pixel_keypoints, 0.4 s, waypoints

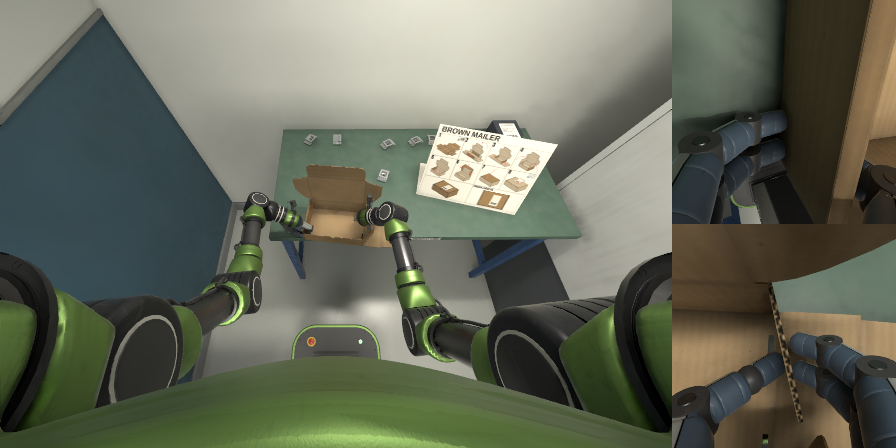R 127 -23 998, 8 1 100, 100 -4 -8, 3, tips 0 -7 140, 12 13 147, -12 12 147. L -128 36 992, 37 45 82, 92 -2 -40, 5, tips 0 17 142, 12 -6 145, -12 -5 145. Base. Head 0 62. Camera 912, 0 -47 -88

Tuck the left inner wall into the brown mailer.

R535484478526487482540487479t500479505i500513500m500519499 L453492500470513502466513498t500475485i500518491m500514494 B500500500
